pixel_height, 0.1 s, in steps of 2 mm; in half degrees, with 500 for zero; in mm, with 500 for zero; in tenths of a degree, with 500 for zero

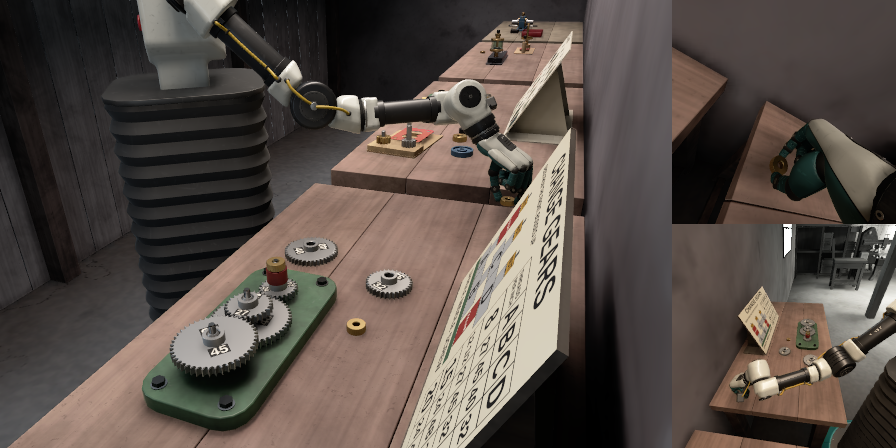R 348 452 1036, 0 100 0, 83 -1 -56, 13, tips 15 26 124, 16 64 125, 7 44 66, -10 40 59, -21 39 53. Base. Camera 1354, -1 44 90, 100 3 0

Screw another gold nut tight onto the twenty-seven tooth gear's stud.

R493183465500483500487t502513497i502489497m500500499r500501498l500500499 B500500500
